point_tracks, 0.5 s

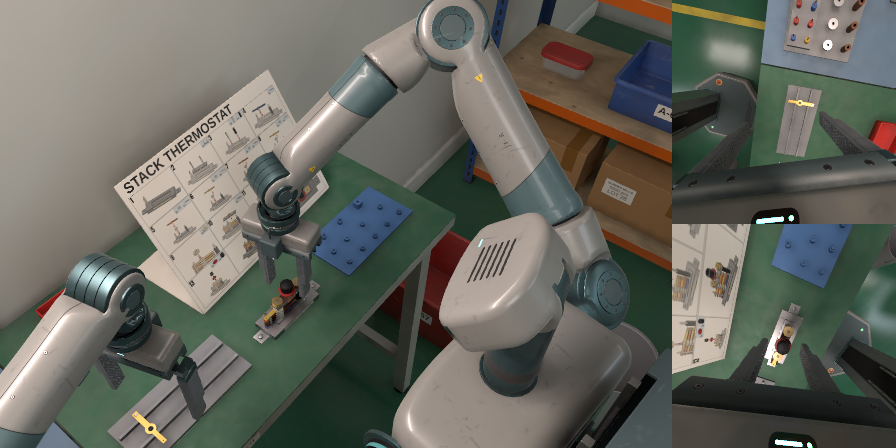R -90 107 1167, 2 67 74, 90 31 -30, 60. L -264 249 930, 1 67 74, -94 -25 24, 128. Base. Camera 1026, -1 -67 -74
0: (281.1, 238.7, 1.077)
1: (267.3, 274.0, 1.178)
2: (305.6, 288.6, 1.155)
10: (135.1, 349.8, 0.841)
11: (112.3, 376.8, 0.948)
12: (199.9, 408.7, 0.912)
base: (0.000, 0.000, 0.000)

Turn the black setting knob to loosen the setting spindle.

0: (281.1, 240.0, 1.080)
1: (274.5, 275.3, 1.181)
2: (297.8, 289.7, 1.158)
10: (135.1, 349.8, 0.841)
11: (112.4, 376.9, 0.948)
12: (200.0, 408.7, 0.912)
